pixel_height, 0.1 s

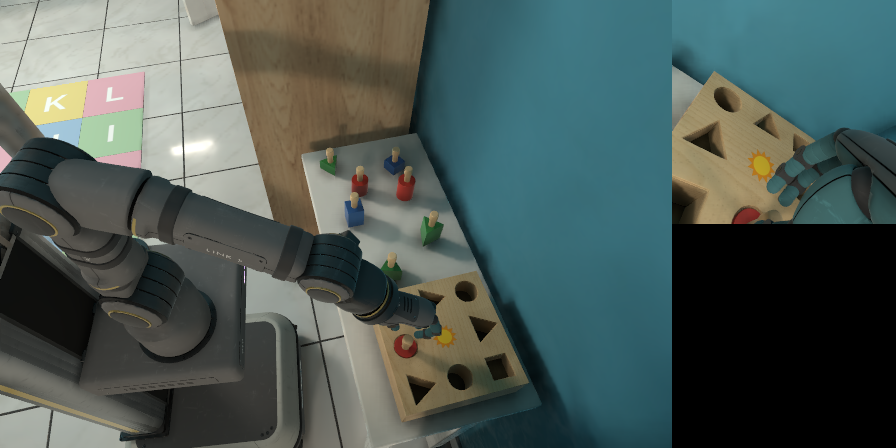R 91 612 217, 1 100 0, 99 -1 -15, 21, tips 12 22 104, 19 56 105, 5 56 105. Base. Camera 725, -2 84 55, 100 3 0

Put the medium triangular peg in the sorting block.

R401286120500509500509t500496500i500504500m500505500 B500500500
